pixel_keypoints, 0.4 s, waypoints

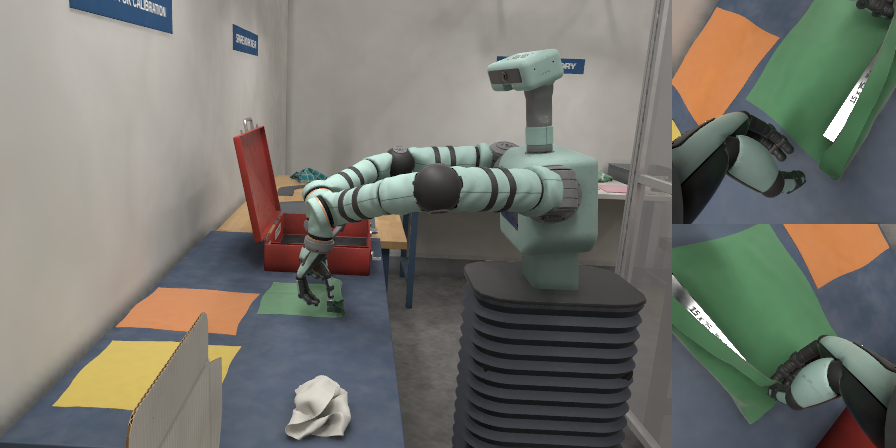R -32 131 1583, 52 81 25, -85 53 3, 0, tips 13 34 104, 18 46 105, 4 45 105. L -30 165 1373, 44 89 12, 88 -40 -26, 23, tips 13 -22 104, 17 -57 105, 3 -57 105. Base. Camera 528, 4 -97 -23

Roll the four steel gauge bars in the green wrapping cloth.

R462518500490570500483577500t500508497i500494498m500498499 L462537498495601498476613499t500501500i500501500m500500500 B500500500
